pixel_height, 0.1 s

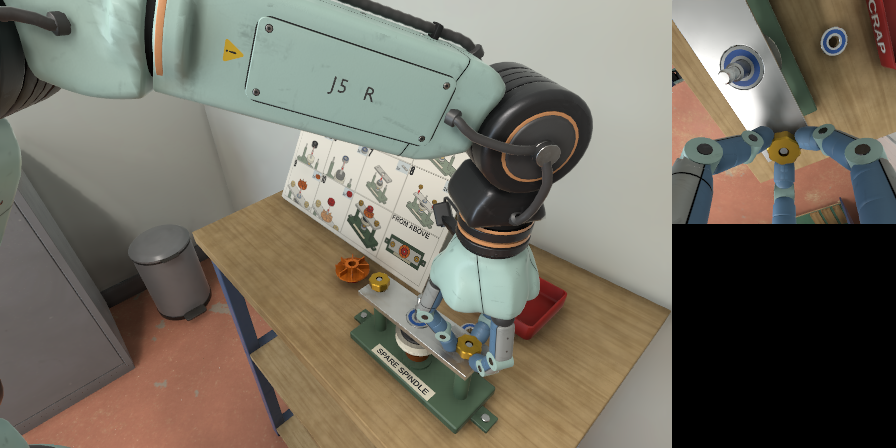R 114 373 268, -1 100 0, 95 1 -30, 21, tips 0 -18 147, 16 10 146, -16 10 147. Base. Camera 486, -5 59 80, 100 9 0

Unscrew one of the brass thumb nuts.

R468342114501441500485t500517492i484488490m518488489 B500500500
